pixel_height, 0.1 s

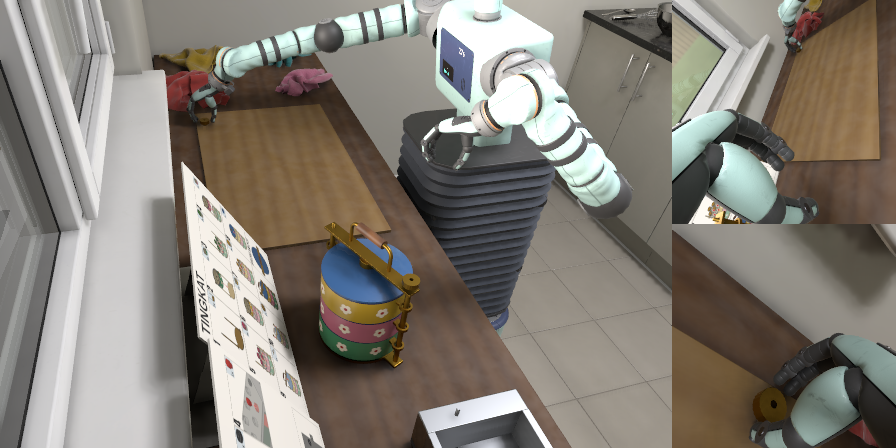R -360 767 1447, 1 100 -1, -100 1 -1, 37, tips 13 14 105, 18 64 105, 3 64 106. L 237 522 866, -7 100 4, 86 9 -50, 38, tips 13 -14 104, 18 -65 105, 4 -65 105. Base. Camera 796, 3 62 78, 100 -5 0

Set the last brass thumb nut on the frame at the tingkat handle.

R203120024501500501501t500500500i500500500m500501500 L444159274500500500501t500500500i500500500m500500500 B500500500
